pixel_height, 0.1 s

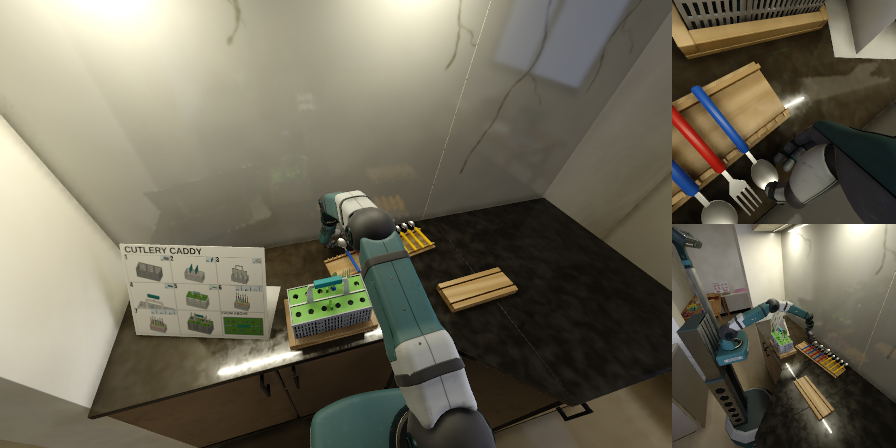R 8 768 712, 47 76 45, -70 63 -33, 26, tips 15 27 125, 24 67 126, 6 68 125. Base. Camera 820, 0 69 72, 100 0 0

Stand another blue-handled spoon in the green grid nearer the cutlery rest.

R337241037500500500499t500500500i500500500m500500500 B500500500
